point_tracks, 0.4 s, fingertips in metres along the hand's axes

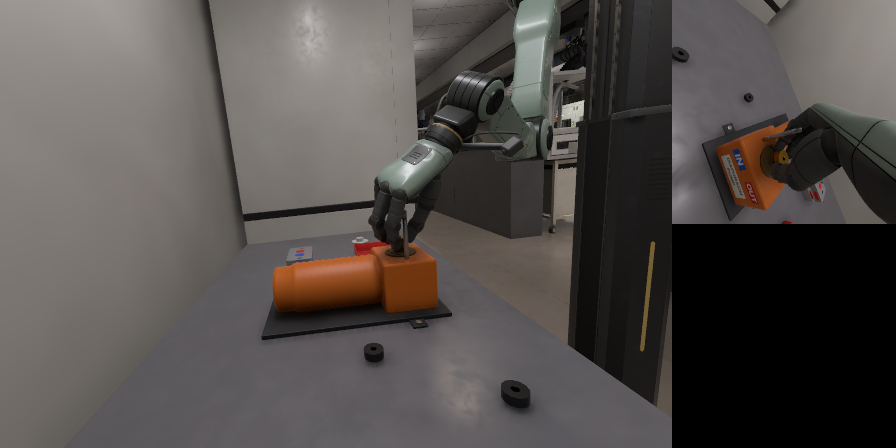R 116 21 538, -8 87 48, -86 19 -48, 19, tips 21 38 148, 31 76 149, 8 75 149, -13 50 71. Camera 260, -10 -98 -19
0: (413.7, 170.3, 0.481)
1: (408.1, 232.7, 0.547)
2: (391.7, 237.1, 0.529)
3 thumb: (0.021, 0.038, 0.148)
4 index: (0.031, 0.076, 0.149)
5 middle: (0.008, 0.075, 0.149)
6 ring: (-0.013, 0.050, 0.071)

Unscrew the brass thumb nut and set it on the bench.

0: (416.7, 169.2, 0.486)
1: (403.7, 232.8, 0.546)
2: (395.6, 235.9, 0.531)
3 thumb: (0.021, 0.061, 0.140)
4 index: (0.029, 0.065, 0.146)
5 middle: (0.008, 0.064, 0.144)
6 ring: (-0.013, 0.050, 0.068)
